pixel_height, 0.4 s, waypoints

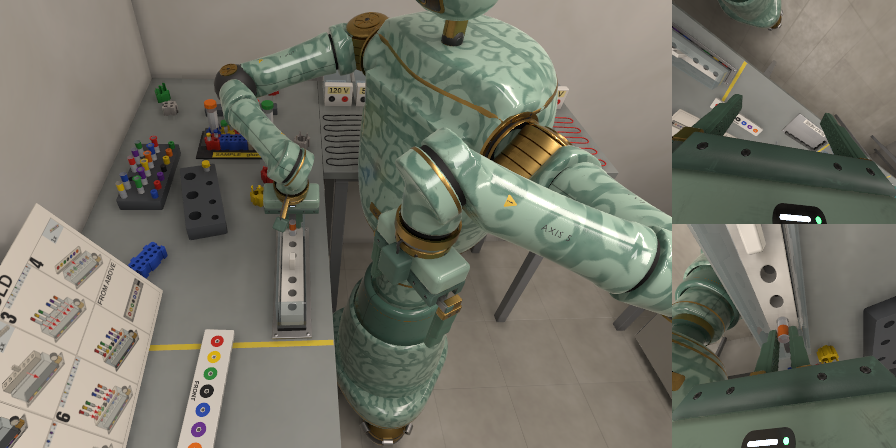R -60 714 694, -2 97 25, -100 0 -6, 15. L 115 478 331, -1 100 0, 50 0 -87, 110. Base. Camera 805, 4 72 70, 100 -5 0

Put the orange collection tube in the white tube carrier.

R292221091500500500510 L404300327 B500500500
